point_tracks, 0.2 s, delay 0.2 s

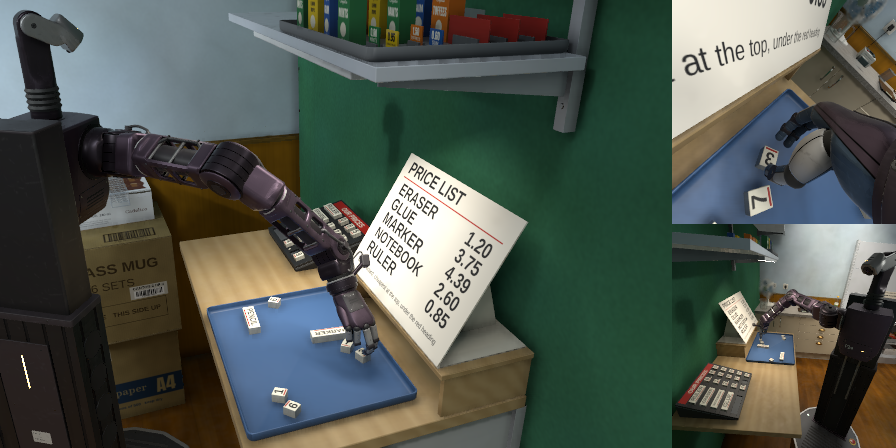R 55 245 1214, 5 87 49, 49 40 -78, 31, tips 13 17 104, 20 61 105, 5 61 105, -8 34 56, -18 33 50. Base. Camera 758, 1 -92 -40
0: (360.1, 294.4, 1.155)
1: (355.5, 334.9, 1.234)
2: (368.4, 348.8, 1.194)
3: (0.013, 0.017, 0.104)
4: (0.020, 0.061, 0.105)
5: (0.005, 0.061, 0.105)
6: (-0.008, 0.034, 0.056)
7: (-0.018, 0.033, 0.050)
base: (0.000, 0.000, 0.000)

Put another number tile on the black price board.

0: (360.7, 301.1, 1.161)
1: (353.3, 341.2, 1.238)
2: (370.0, 353.5, 1.204)
4: (0.021, 0.061, 0.105)
7: (-0.017, 0.033, 0.050)
